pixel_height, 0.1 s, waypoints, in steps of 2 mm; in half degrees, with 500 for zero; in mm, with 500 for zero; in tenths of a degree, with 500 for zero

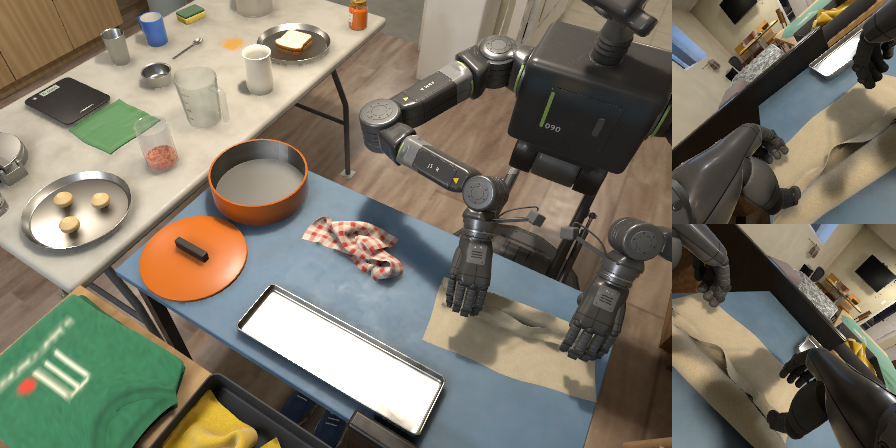R 279 869 547, 0 100 -6, -24 -6 -97, 49, tips 15 15 124, 21 79 125, 4 79 125, -13 79 122, -27 81 109. L 458 868 460, -4 100 -4, 50 6 87, 49, tips 15 -15 124, 21 -79 125, 4 -79 125, -13 -79 122, -27 -81 109. Base. Camera 1691, 0 76 65, 100 0 0

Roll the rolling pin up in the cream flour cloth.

R472288416488489500511t500494500i500505500m500505500r500505500l501503500 L575327417491515509511t500506500i500494500m500495500r500495500l500495500 B500501500
